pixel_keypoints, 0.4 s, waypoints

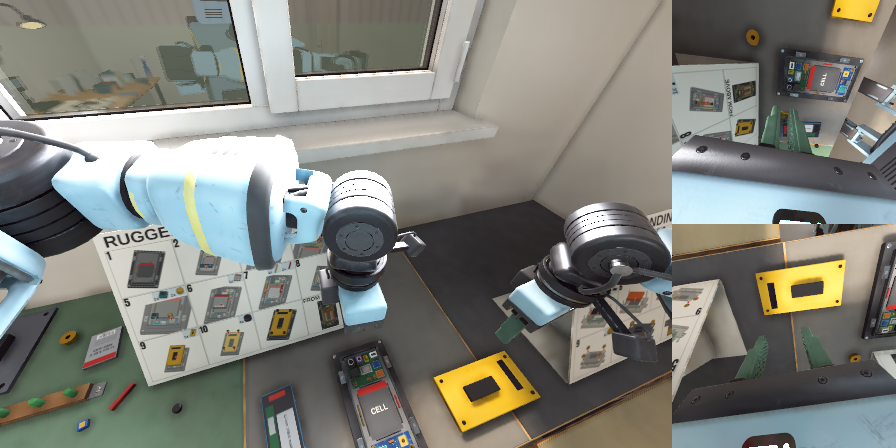R 307 177 406, 0 75 66, -93 25 -29, 47. L 24 149 377, 0 76 65, 18 64 -74, 11. Base. Head -3 41. Camera 536, 0 -75 -66

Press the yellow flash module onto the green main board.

R723594497692643500664665500 L538626670534685653530669625 B500500500
